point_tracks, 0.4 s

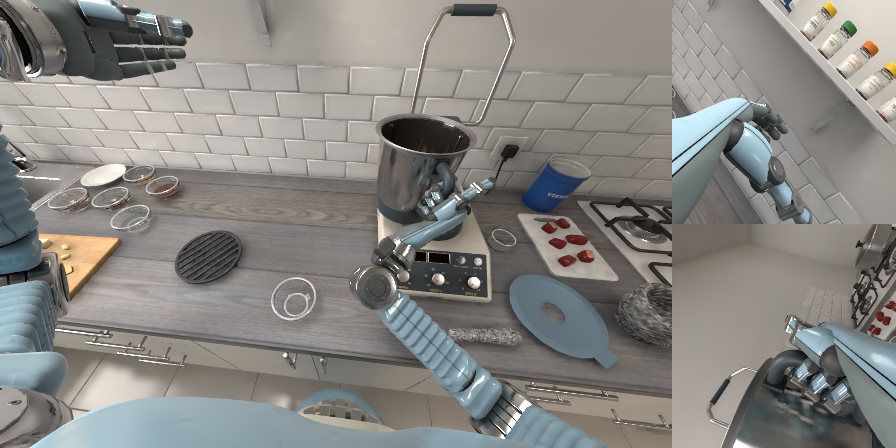R 190 -99 411, -14 -95 28, 99 -14 3, 0, tips 56 138 64, 24 68 58, 5 65 54, -13 61 47, -31 72 58. L -232 -280 325, 84 -29 45, 54 53 -66, 108, tips 16 -23 126, 25 -155 127, 7 -155 127, -11 -156 122, -28 -156 103. Camera 550, 0 -67 -74
0: (458.2, 231.6, 0.378)
1: (433.5, 169.5, 0.411)
2: (444.1, 168.1, 0.411)
3: (0.056, 0.138, 0.064)
4: (0.024, 0.068, 0.058)
5: (0.005, 0.065, 0.054)
6: (-0.013, 0.061, 0.047)
7: (-0.031, 0.072, 0.058)
10: (58.5, 19.4, 0.270)
11: (178.0, 27.6, 0.282)
12: (172.2, 31.3, 0.367)
13: (0.016, -0.023, 0.126)
14: (0.025, -0.155, 0.127)
15: (0.007, -0.155, 0.127)
16: (-0.011, -0.156, 0.122)
17: (-0.028, -0.156, 0.103)

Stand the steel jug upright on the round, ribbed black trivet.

0: (415.7, 231.1, 0.377)
1: (382.2, 170.9, 0.399)
2: (392.1, 167.8, 0.402)
3: (0.056, 0.137, 0.065)
4: (0.024, 0.069, 0.056)
5: (0.005, 0.067, 0.053)
6: (-0.014, 0.063, 0.046)
10: (57.2, 19.2, 0.269)
11: (177.0, 27.4, 0.281)
12: (171.6, 31.1, 0.366)
